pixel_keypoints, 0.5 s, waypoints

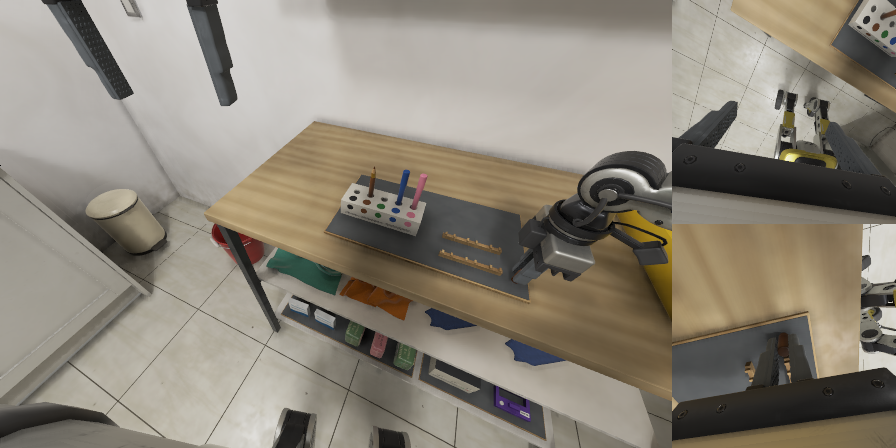R 346 92 441, 0 69 73, -42 66 -63, 13. L -168 -138 240, 0 69 73, 99 11 -11, 110. Base. Camera 418, 0 -69 -73

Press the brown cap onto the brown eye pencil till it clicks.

R743464413691535423691548439 L241080505 B500500500
